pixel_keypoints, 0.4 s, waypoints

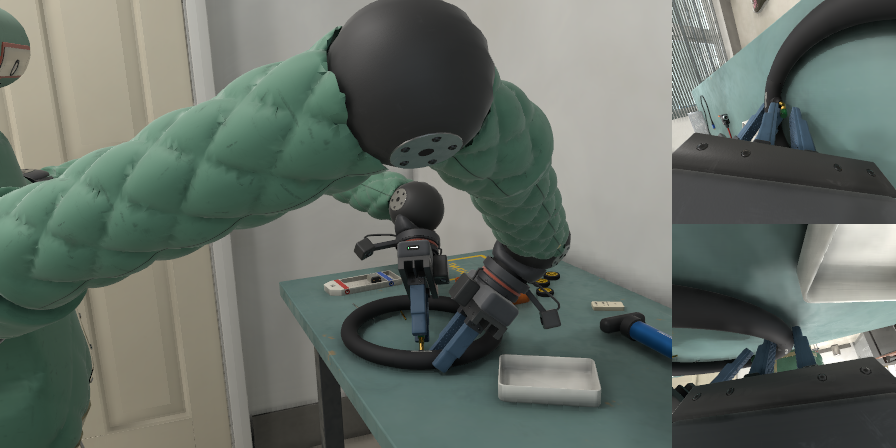R 145 183 936, -59 79 15, 7 23 -97, 24. L 123 154 980, -3 86 -51, 24 50 83, 18. Camera 426, -6 -97 -24

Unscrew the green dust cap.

R657595500602691488604700513 L581548498594661489571654508
